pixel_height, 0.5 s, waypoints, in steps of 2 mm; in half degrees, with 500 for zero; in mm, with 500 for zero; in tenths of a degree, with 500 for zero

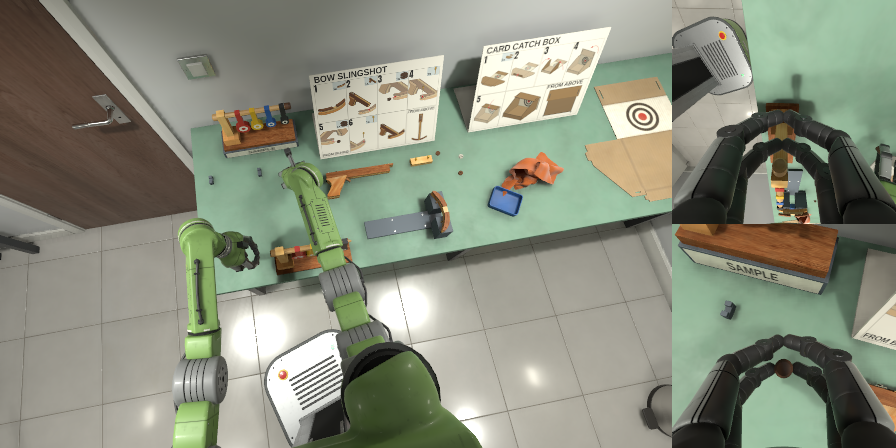R -139 1136 511, -24 85 47, 88 0 47, 0, tips 18 -6 146, 18 7 145, -18 16 146, -18 -18 146. L -245 1054 213, 26 97 4, -17 1 98, 0, tips 19 6 146, 18 -7 146, -18 -8 146, -18 5 146. Base. Camera 2052, 0 96 28, 100 0 0

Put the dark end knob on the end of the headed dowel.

R294173460501500501500t500501499i500497499m500496499r500503499 L252256501501500501500t500498499i500504498m500503499r500496499 B499500500
